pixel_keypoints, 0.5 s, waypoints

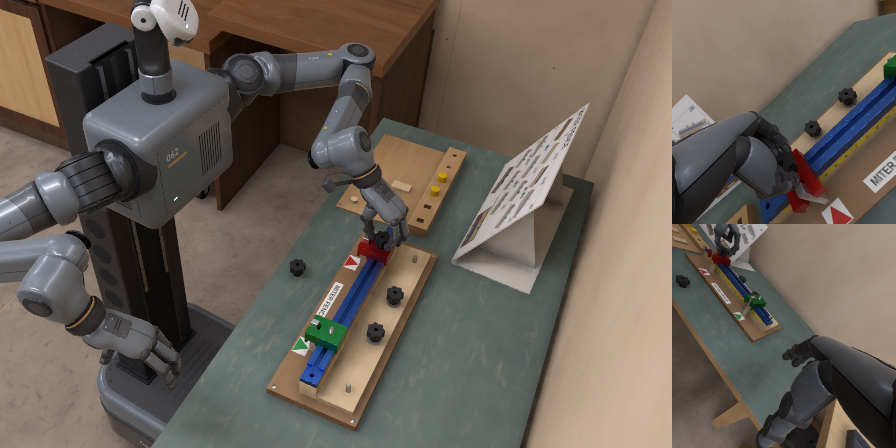R -329 232 1161, -6 71 70, 99 11 -2, 96, tips 17 -13 122, 29 106 123, 6 107 125, -18 107 121. L 98 32 1498, -6 71 70, -84 -41 35, 28, tips 19 -24 124, 25 -68 125, 6 -70 124, -13 -40 66. Camera 1179, 6 -71 -70

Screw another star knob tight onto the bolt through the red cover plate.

R294639500271699500339710500t500500500i500500500m500500500r500500500 L550458501544512501545525501t497486497i500506498m500509497r500500494
